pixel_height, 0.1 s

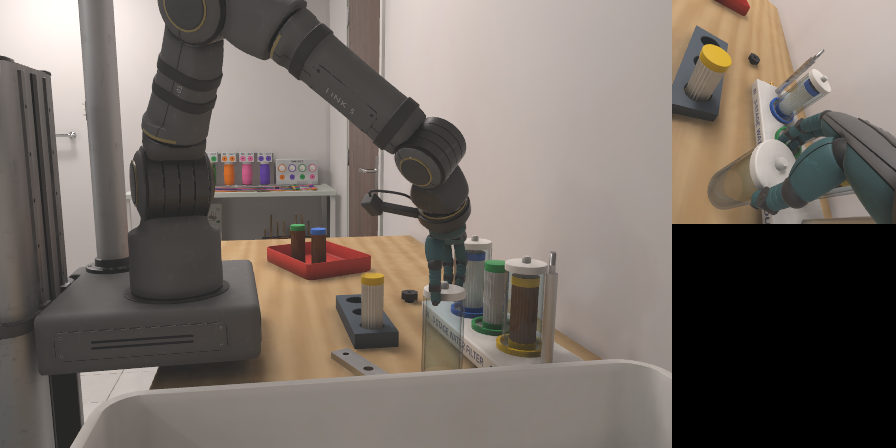R 147 207 718, 0 100 1, 49 0 87, 59, tips 13 5 105, 20 77 106, 5 77 105. Base. Camera 328, 0 16 99, 100 0 0

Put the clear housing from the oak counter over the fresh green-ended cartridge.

R443295111500500500507t500495500i500502499m500502500 B500500500
